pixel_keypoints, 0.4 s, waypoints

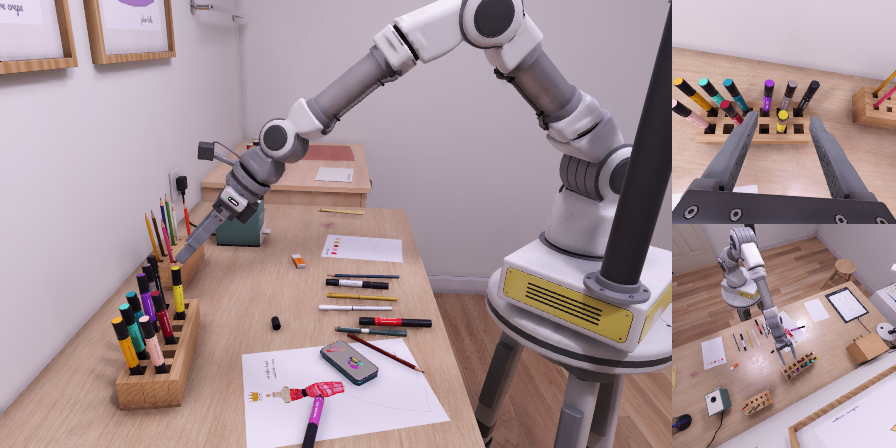R -248 38 791, -69 69 23, -5 -37 93, 60. Camera 522, 3 -93 -36

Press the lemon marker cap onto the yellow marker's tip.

R409427485357520478368490492
